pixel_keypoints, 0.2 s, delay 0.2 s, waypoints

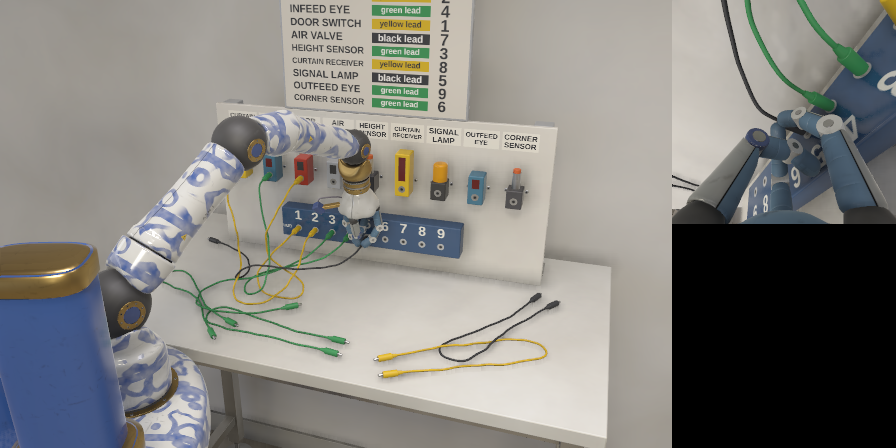R 60 43 1588, 9 82 57, 35 -56 75, 14, tips 0 27 100, 8 -4 141, -8 -4 141. Base. Camera 781, -2 -91 -41

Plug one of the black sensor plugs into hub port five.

R521460499525524508528516501t500500501i485502493m514502492 B500500500
